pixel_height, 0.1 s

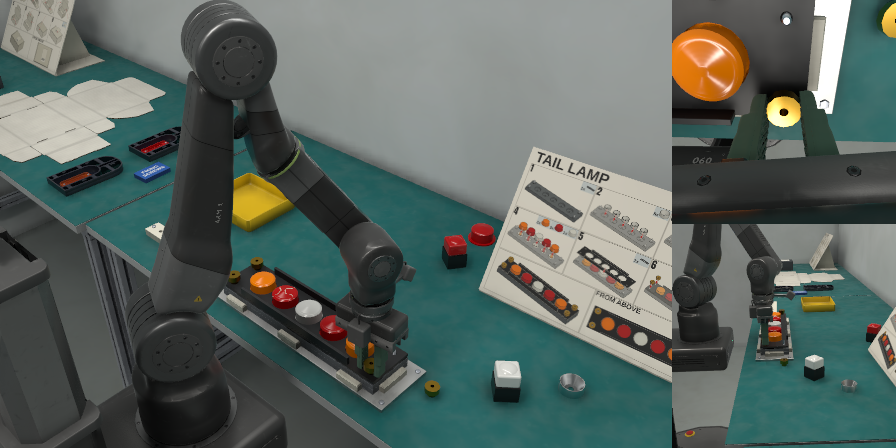R 41 845 845, 0 100 0, 80 0 -60, 23. Base. Camera 902, -1 55 83, 100 2 0

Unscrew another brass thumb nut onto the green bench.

R370363056500444500477 B500500500
